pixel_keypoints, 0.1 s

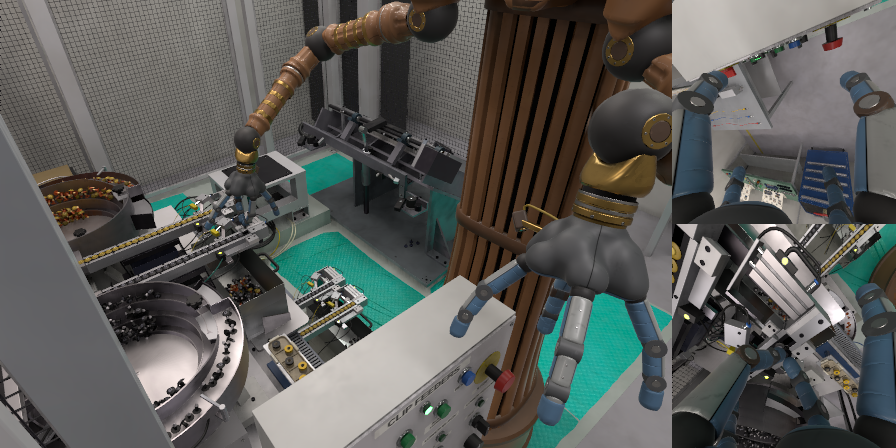R -314 -14 1469, -14 87 46, 60 45 -67, 1, tips 0 -10 178, 127 0 171, 0 11 178, -125 0 172. L 262 166 533, -18 94 27, 42 -18 89, 195, tips 0 110 179, 110 0 179, 0 -110 179, -110 0 179. Base. Camera 1220, -5 -81 -58

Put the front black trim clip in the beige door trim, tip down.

R409444498407490496408493501t500503498i500500501m500495497r498500500 L742566500708648500712770501i500500500 B500500500
